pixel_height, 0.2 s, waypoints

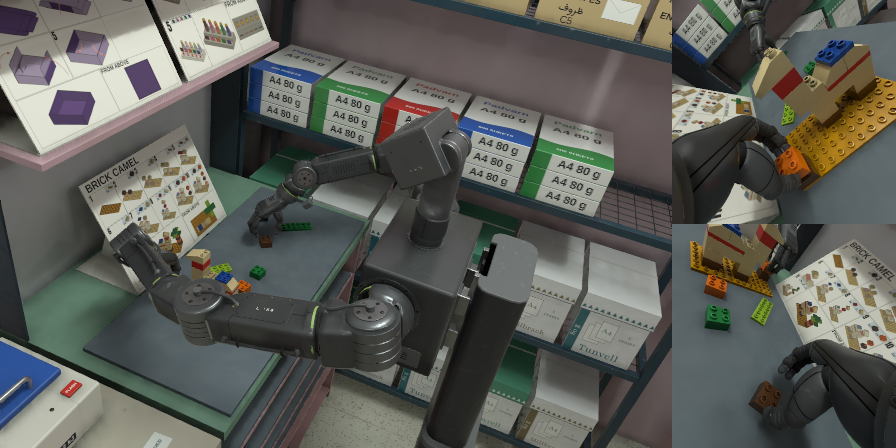R -61 965 1356, 0 100 0, -95 0 -31, 44, tips 12 11 104, 20 67 105, 5 68 105, -8 34 55, -18 33 50. L -275 960 1090, 0 100 0, -37 0 -93, 26, tips 12 -22 104, 19 -60 105, 5 -60 105, -8 -36 47, -18 -35 42. Base. Camera 1024, 8 56 83, 99 -14 0

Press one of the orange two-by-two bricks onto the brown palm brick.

R265231059500500500501i500501500m500500500r500500500l500500500 L165283062500500500485t503473490i499514496m499513495r500500500l500500500 B500500500
